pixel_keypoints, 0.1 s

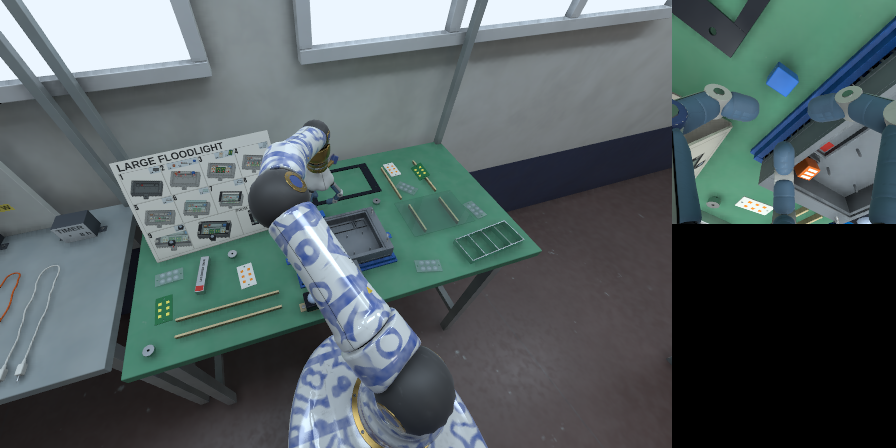R -52 -67 914, 0 63 78, 48 68 -55, 42, tips 0 -29 133, 25 14 132, -25 15 133. Base. Camera 1537, 0 -64 -77

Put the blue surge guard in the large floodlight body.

R481427507480459507486479506t500500500i500500500m500500500 B500500500
